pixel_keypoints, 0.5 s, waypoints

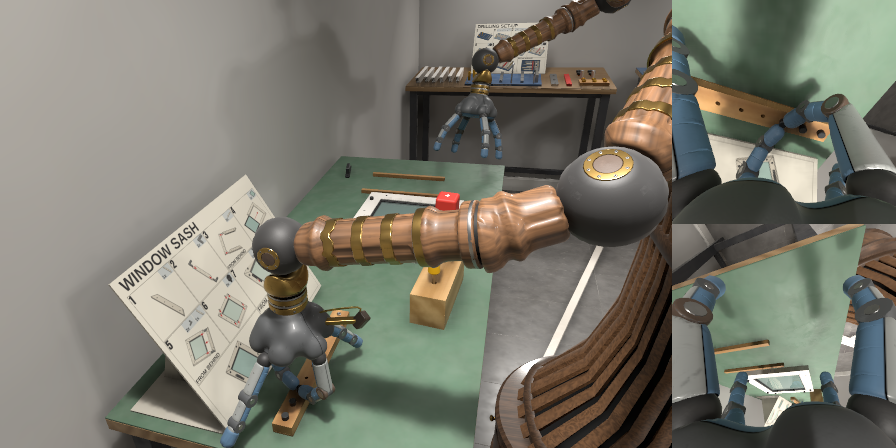R 435 -242 1655, -14 97 18, 19 21 -96, 195, tips 0 -109 179, 110 0 179, 0 110 179, -110 0 179. L -61 281 846, 6 89 46, 72 28 -64, 7, tips 0 13 161, 143 0 160, 0 -14 161, -142 0 161. Base. Camera 653, -6 -89 -46

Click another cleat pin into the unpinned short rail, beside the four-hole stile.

R637334500i500500500m500500500r500500500 L456633489467724492459715488t500499500i486500510m500503500r508500506 B500500500
